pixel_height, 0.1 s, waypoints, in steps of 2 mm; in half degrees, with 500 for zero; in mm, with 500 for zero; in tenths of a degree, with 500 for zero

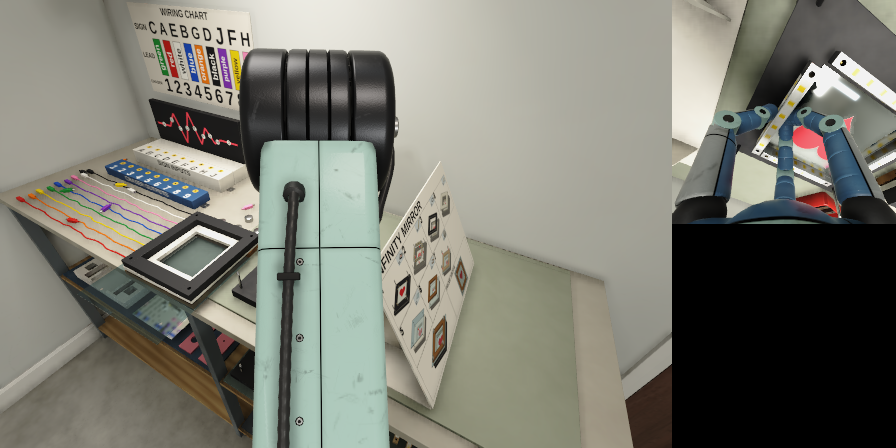R 1 550 498, 10 99 -3, -88 10 47, 6, tips 0 -16 146, 5 6 143, -6 6 143. Base. Camera 1445, 2 61 79, 100 -3 0

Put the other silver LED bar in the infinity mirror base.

R328282445499501500494t500515492i487489490m512490491 B500500500
